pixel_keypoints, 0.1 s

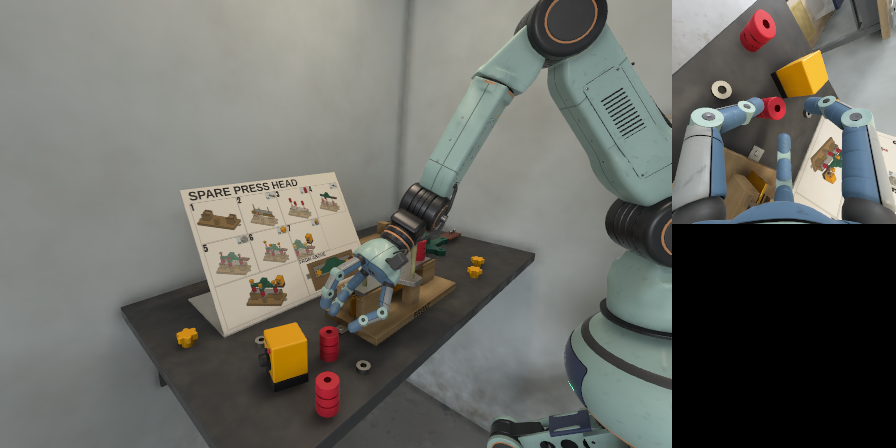R 6 152 571, -64 73 -21, -74 -52 43, 53, tips 0 -34 147, 30 17 147, -29 17 147. Base. Camera 391, 1 -96 -29

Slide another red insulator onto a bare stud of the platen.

R538565499513665496480622499t500500501i500500500m500500500 B500500500
